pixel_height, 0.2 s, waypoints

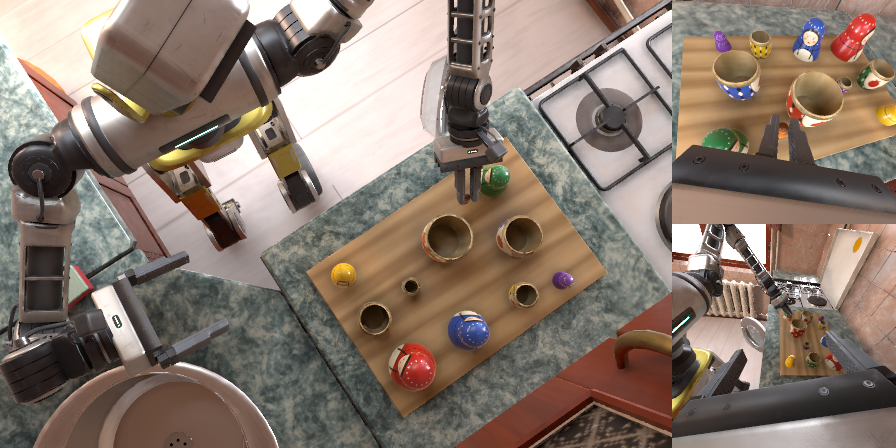R -187 715 5, 82 37 44, 56 -33 -76, 110. L 245 971 189, 13 69 -71, -98 0 -18, 14. Base. Camera 1065, 0 99 14, 100 0 0

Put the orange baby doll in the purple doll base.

R198292350 L467194117497482500498 B500500500
